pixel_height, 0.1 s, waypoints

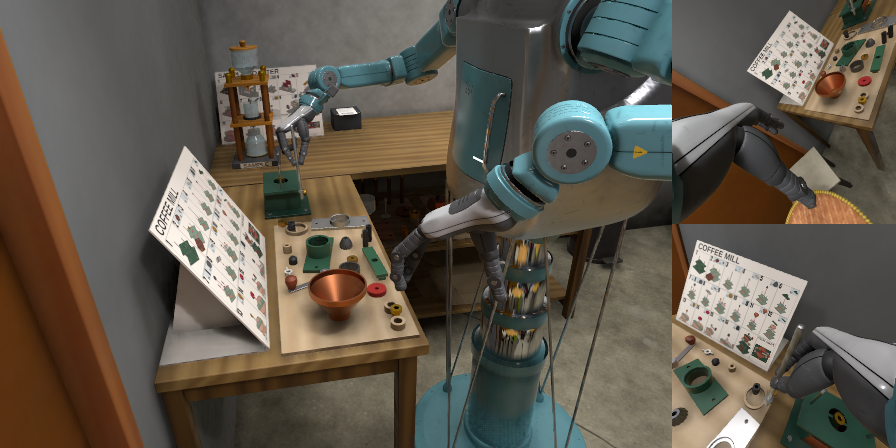R -120 404 1149, 11 90 -42, -97 1 -24, 0, tips 16 38 124, 17 55 126, 7 45 64. L 123 347 498, 0 100 0, 93 0 -36, 96, tips 15 12 123, 21 -106 124, 4 -106 125. Base. Camera 588, -2 46 89, 100 5 0

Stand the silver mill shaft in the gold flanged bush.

R293153191501506500500t502512496i502489496m500501499 L449283241500499500500 B500500500
